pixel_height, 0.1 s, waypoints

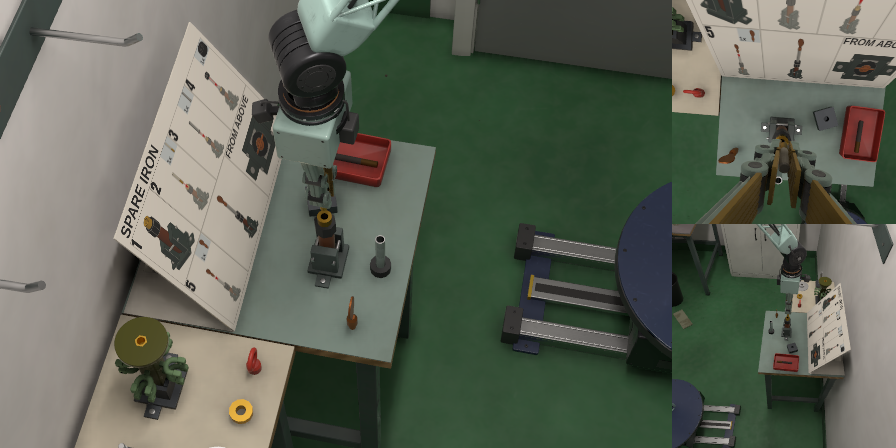R -82 1457 927, 0 100 2, 27 -2 96, 10. Camera 1675, -4 86 51, 100 4 0

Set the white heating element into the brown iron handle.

R321192215498500500490
